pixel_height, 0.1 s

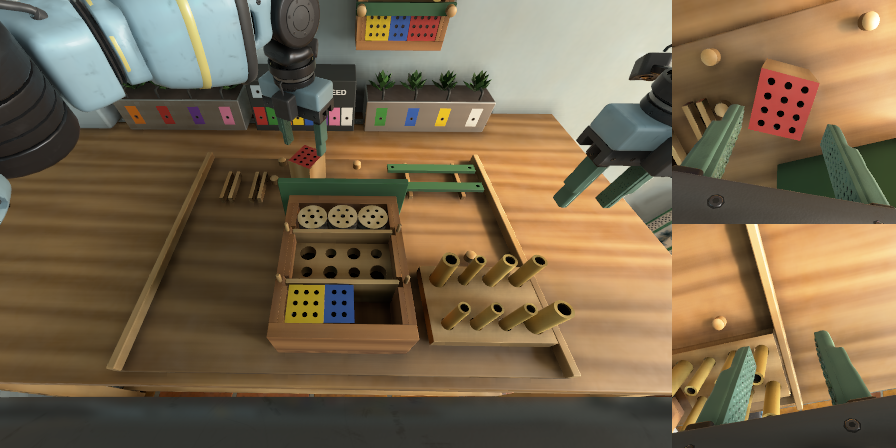R 341 270 250, 0 100 0, 100 0 -2, 49. L -61 319 436, 3 100 5, 88 0 -48, 64. Base. Head 0 53. Camera 435, 0 80 60, 100 0 0

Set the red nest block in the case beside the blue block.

R586196165 L304143108501504499500 B500500500
